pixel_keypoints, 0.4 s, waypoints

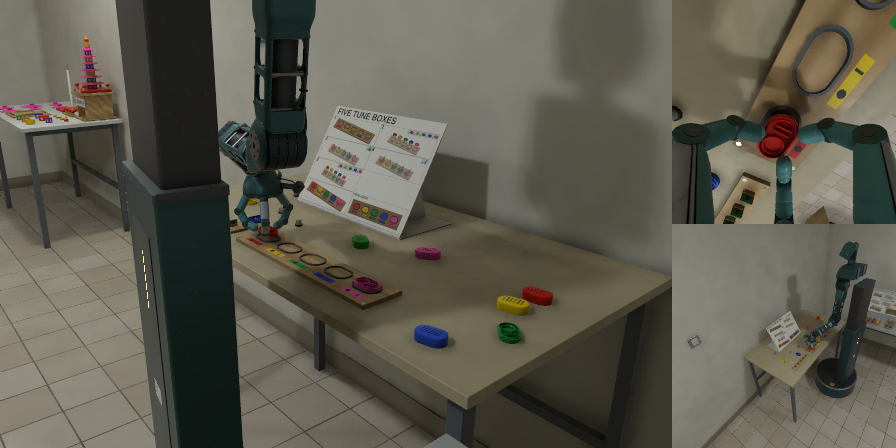R -168 20 1392, 1 94 33, -77 22 -60, 40, tips 0 -32 136, 23 13 137, -23 13 136. Base. Camera 495, 0 -95 -32

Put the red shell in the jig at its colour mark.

R426445502437514499421521506t500504498i498496498m503496498 B500500500
